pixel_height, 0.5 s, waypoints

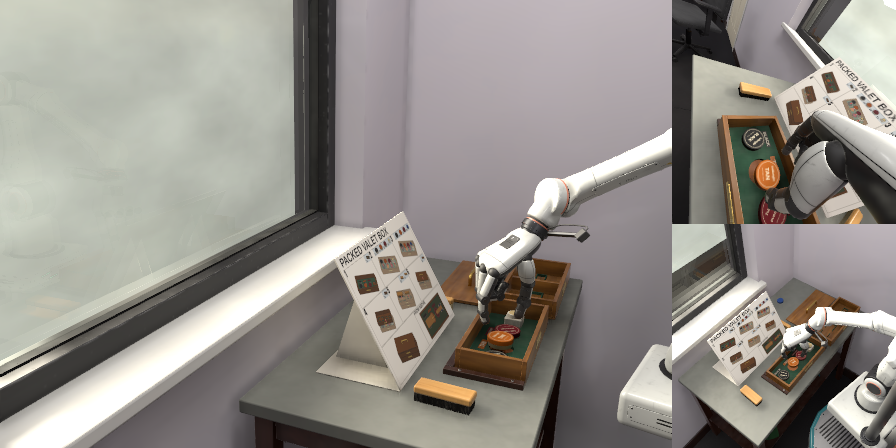R 383 611 1414, -1 100 1, -94 0 -34, 43, tips 21 22 177, 21 110 178, 9 62 106, -14 57 94, -30 55 85. Base. Camera 703, 0 27 96, 100 -1 0

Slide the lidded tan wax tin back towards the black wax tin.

R499334042499499500501t500500500i500500500m500500500r500500501l501500500 B500500500
